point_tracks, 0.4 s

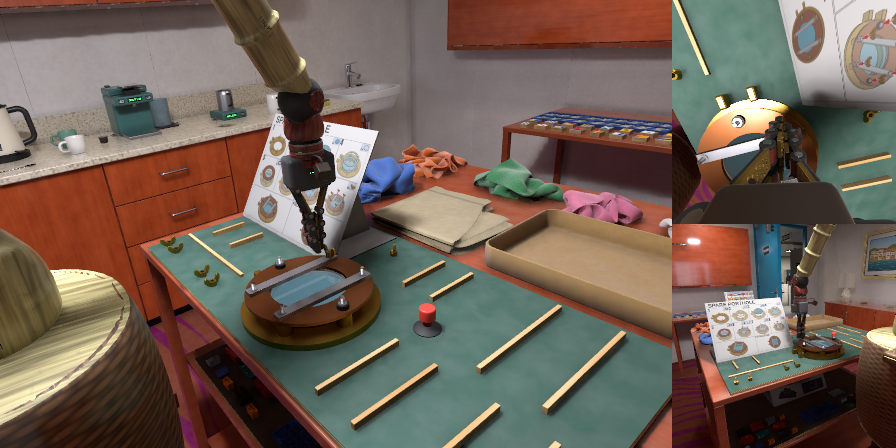R -39 35 915, 8 92 39, 90 -24 36, 0. Base. Camera 487, -8 -91 -40
0: (309.1, 183.4, 0.868)
1: (310.8, 241.5, 0.911)
2: (319.9, 239.0, 0.918)
base: (0.000, 0.000, 0.000)

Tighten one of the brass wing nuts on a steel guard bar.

0: (312.6, 180.3, 0.885)
1: (306.9, 240.4, 0.918)
2: (329.4, 232.0, 0.947)
